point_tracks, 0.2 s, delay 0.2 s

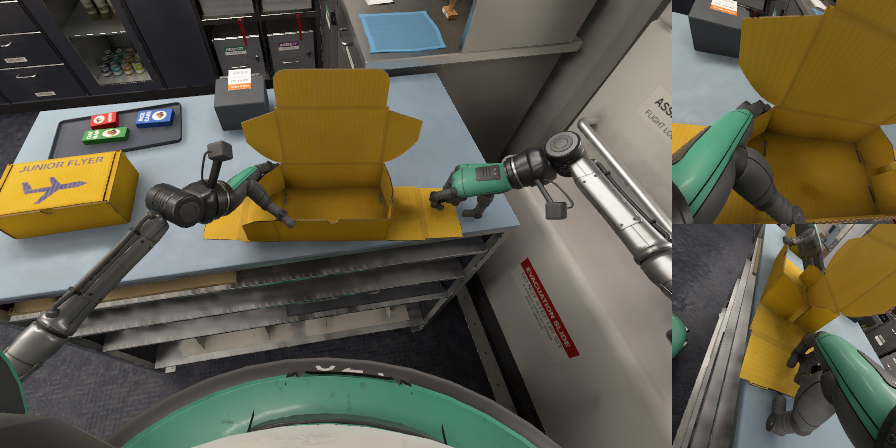R 240 -23 671, -15 51 85, -97 -22 -4, 24, tips 16 20 107, 16 74 108, 6 44 74, -10 40 66, -21 39 59. L -90 -53 629, 80 29 53, 21 69 -69, 96, tips 15 33 110, 21 -126 110, 4 -127 112, -13 -127 108, -30 -123 87. Base. Head 4 56. Camera 557, 0 -54 -84
0: (480.4, 175.4, 0.570)
1: (459.8, 214.2, 0.672)
2: (439.5, 209.4, 0.670)
3: (0.016, 0.020, 0.107)
4: (0.016, 0.074, 0.108)
5: (0.006, 0.044, 0.074)
6: (-0.010, 0.040, 0.066)
7: (-0.021, 0.039, 0.059)
10: (229.8, 173.3, 0.565)
11: (292.8, 215.7, 0.588)
12: (286.2, 178.4, 0.669)
13: (0.015, 0.033, 0.110)
14: (0.021, -0.126, 0.110)
15: (0.004, -0.127, 0.112)
16: (-0.013, -0.127, 0.108)
17: (-0.030, -0.123, 0.087)
base: (0.000, 0.000, 0.000)
head: (0.067, 0.977)

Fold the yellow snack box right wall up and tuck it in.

0: (478.1, 177.4, 0.573)
1: (457.9, 215.4, 0.676)
2: (437.6, 210.6, 0.674)
3: (0.016, 0.019, 0.107)
7: (-0.021, 0.039, 0.060)
10: (229.9, 174.5, 0.567)
11: (292.7, 216.6, 0.591)
12: (286.0, 179.1, 0.671)
13: (0.012, 0.029, 0.112)
14: (0.020, -0.124, 0.111)
15: (0.004, -0.126, 0.112)
17: (-0.029, -0.122, 0.087)
